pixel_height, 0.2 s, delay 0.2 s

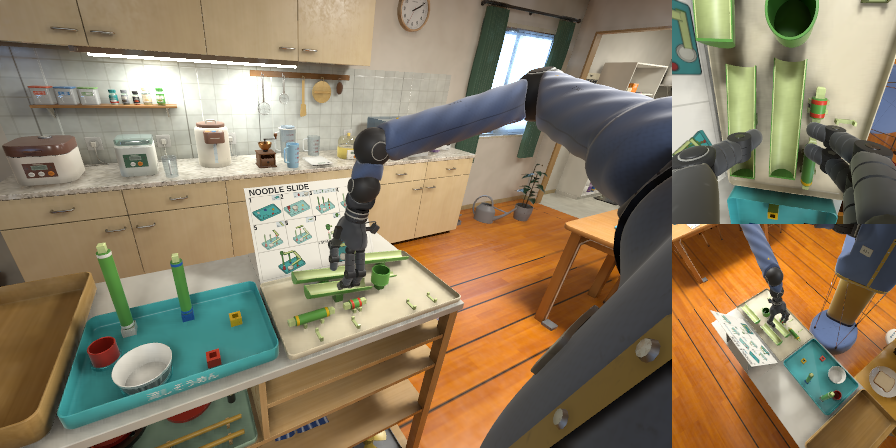R 35 498 704, -17 99 3, 43 10 -90, 56, tips 0 -40 176, 15 38 178, -15 38 178. Base. Camera 595, 2 44 90, 100 -5 0

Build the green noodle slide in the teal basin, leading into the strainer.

R343273090500500500499i500500500m500500500
